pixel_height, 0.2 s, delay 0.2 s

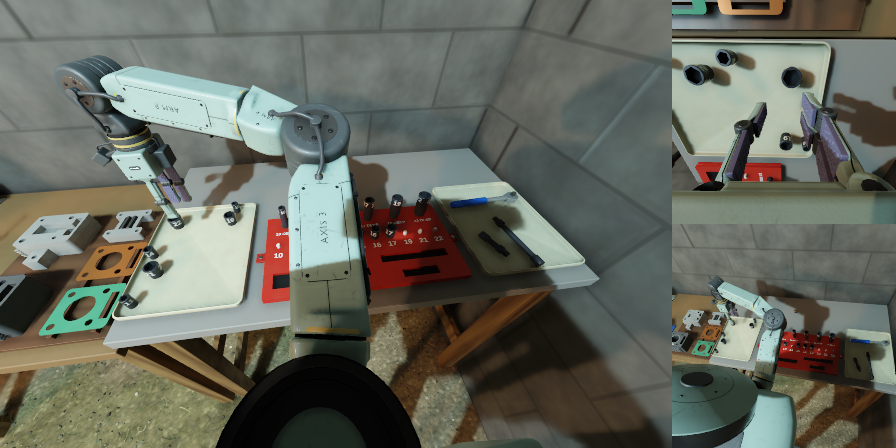R -371 370 416, 1 100 -1, -13 1 99, 44. Base. Camera 459, 0 73 69, 100 0 0

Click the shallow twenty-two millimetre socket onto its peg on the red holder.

R167208065501500501500 B500500500
